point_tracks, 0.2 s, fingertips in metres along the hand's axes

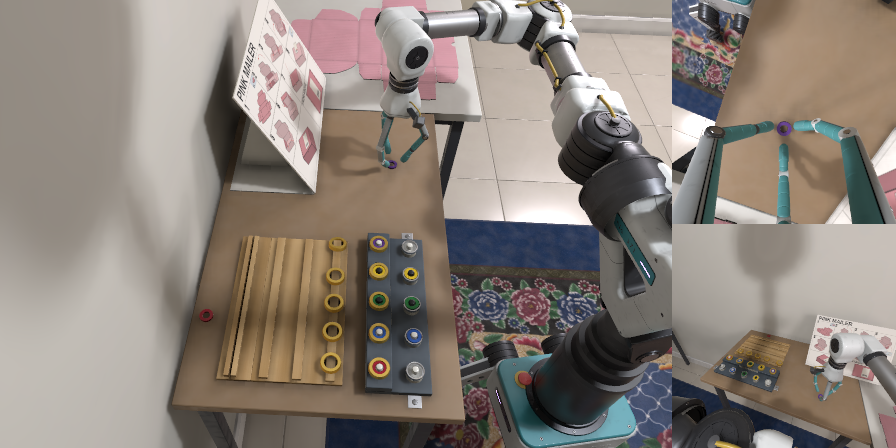R 132 -157 1243, -2 62 79, -99 -12 7, 35, tips 0 -24 200, 21 12 200, -21 11 200. Camera 907, 2 -62 -79
0: (397.5, 115.7, 1.148)
1: (403.6, 157.0, 1.241)
2: (380.1, 154.4, 1.245)
3 thumb: (0.000, -0.024, 0.200)
4 index: (0.021, 0.012, 0.200)
5 middle: (-0.021, 0.011, 0.200)

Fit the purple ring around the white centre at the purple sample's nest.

0: (396.8, 120.7, 1.160)
1: (402.6, 161.2, 1.252)
2: (379.7, 158.5, 1.256)
5 middle: (-0.021, 0.012, 0.200)
